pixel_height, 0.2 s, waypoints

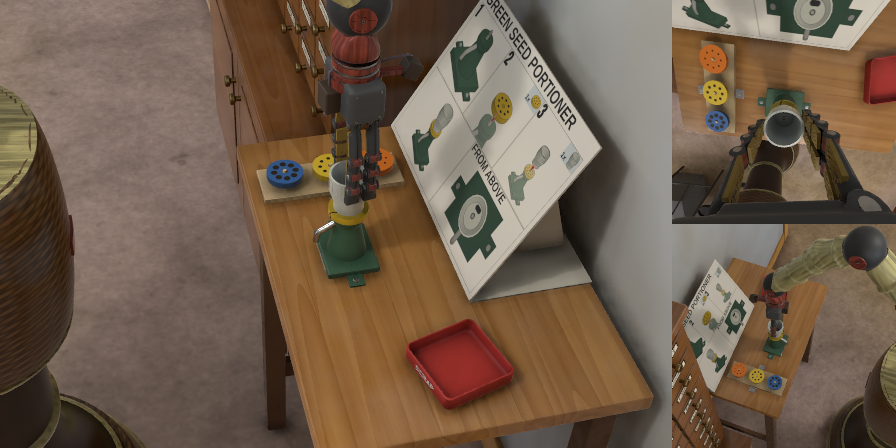R 46 966 1133, 0 100 0, 39 0 -92, 57. Camera 1122, 2 68 73, 100 -3 0

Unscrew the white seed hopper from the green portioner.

R349174155500477500488
